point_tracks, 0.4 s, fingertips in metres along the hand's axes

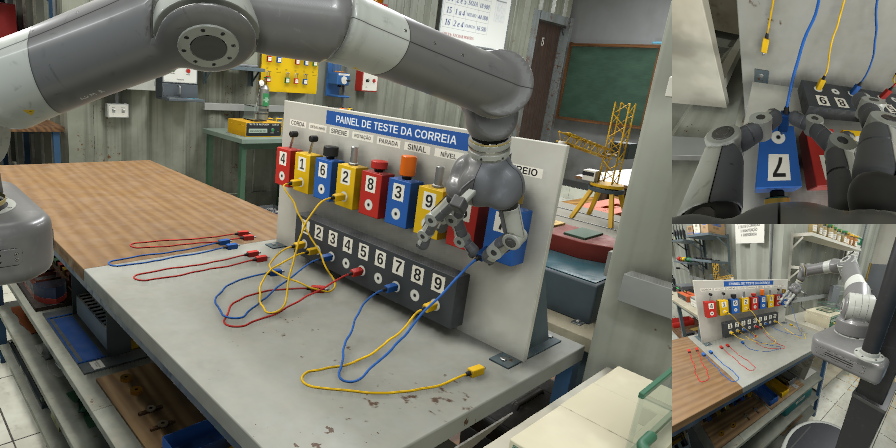R 241 42 892, 9 83 55, -75 -31 58, 7, tips 0 -14 174, 30 95 176, 0 16 176, -30 95 176. Base. Camera 467, 9 -96 -27
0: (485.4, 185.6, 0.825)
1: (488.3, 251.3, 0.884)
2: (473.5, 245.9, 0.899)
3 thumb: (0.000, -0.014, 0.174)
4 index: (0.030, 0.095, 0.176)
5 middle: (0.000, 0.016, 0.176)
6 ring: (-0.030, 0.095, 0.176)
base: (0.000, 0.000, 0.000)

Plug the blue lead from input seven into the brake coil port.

0: (484.6, 186.4, 0.826)
1: (486.4, 251.3, 0.887)
2: (475.4, 247.3, 0.899)
3 thumb: (0.000, 0.015, 0.158)
4 index: (0.030, 0.094, 0.176)
5 middle: (0.000, -0.029, 0.148)
6 ring: (-0.030, 0.096, 0.176)
